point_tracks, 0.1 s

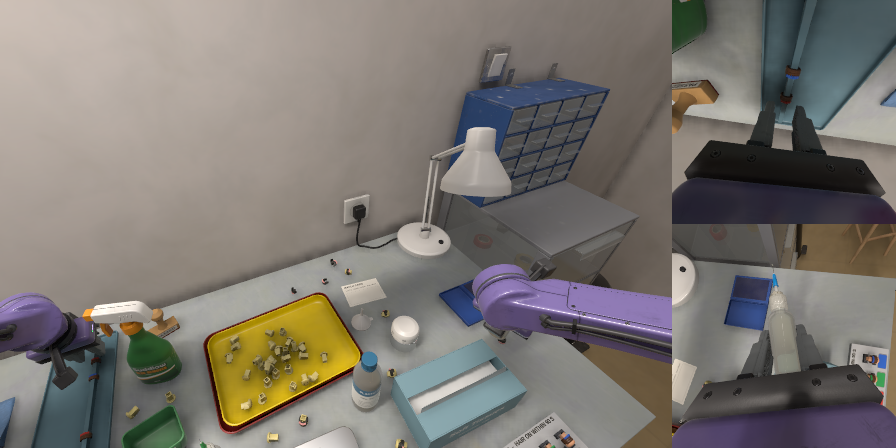R 335 185 622, 44 38 81, 70 43 -57, 34. L -527 273 677, -15 56 81, -90 26 -35, 27. Base. Camera 670, 0 -80 -60
0: (505.1, 306.5, 0.525)
1: (491.4, 308.7, 0.638)
2: (519.2, 325.3, 0.607)
10: (57.2, 335.0, 0.579)
11: (76.0, 354.8, 0.669)
12: (101.5, 346.0, 0.685)
base: (0.000, 0.000, 0.000)

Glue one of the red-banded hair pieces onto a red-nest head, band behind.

0: (505.2, 306.5, 0.524)
1: (491.7, 308.9, 0.637)
2: (518.9, 325.1, 0.607)
10: (60.6, 338.4, 0.586)
11: (78.8, 357.5, 0.676)
12: (104.0, 348.8, 0.692)
